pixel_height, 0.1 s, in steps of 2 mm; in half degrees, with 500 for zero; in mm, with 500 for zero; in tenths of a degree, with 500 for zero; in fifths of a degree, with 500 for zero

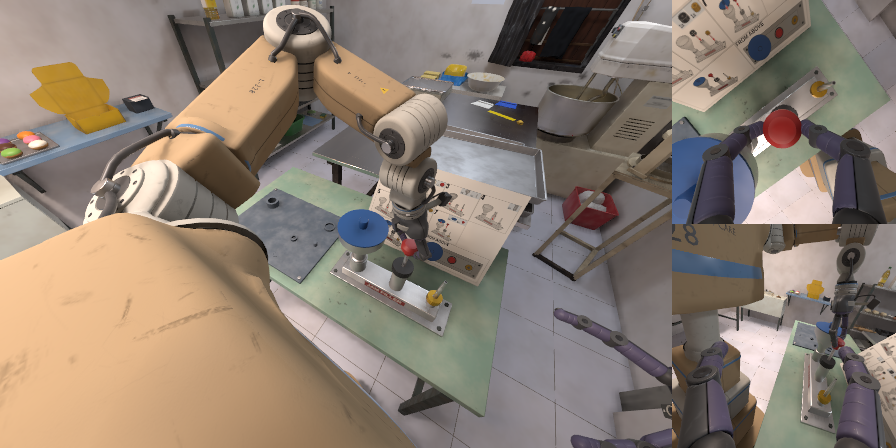R 308 342 58, -91 14 39, 36 -16 92, 126, tips 0 -74 146, 0 74 147. L 178 427 328, 28 95 11, 37 0 -93, 36, tips 0 25 145, 0 -28 146. Base. Head 54 47. Camera 1438, 0 73 69, 100 0 0

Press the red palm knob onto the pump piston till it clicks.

R575372548500500500500 L410246505500500500485t500461479i500556464
